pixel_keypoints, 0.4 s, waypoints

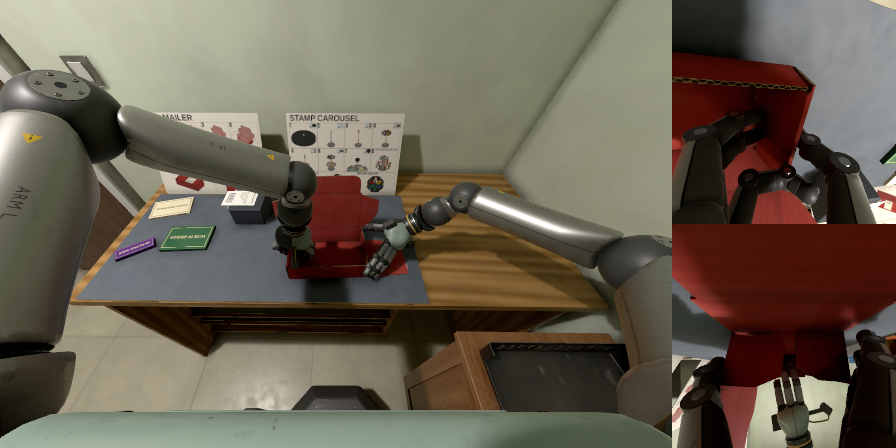R 86 77 687, -78 47 42, 12 77 -63, 126, tips 0 -76 143, 23 85 141, 0 85 141, -23 89 140. L -130 82 671, -19 50 85, -98 -5 -19, 30, tips 0 17 146, 23 -32 145, 0 -31 144, -23 22 97. Base. Head 0 48. Camera 611, 0 -67 -75

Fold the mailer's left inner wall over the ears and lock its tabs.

R562509501522508501532567501t501501500i500500500m500500500r500499500 L457511500452539504459539496t500474491i500508503m500515502r500500500 B500500499 E498501
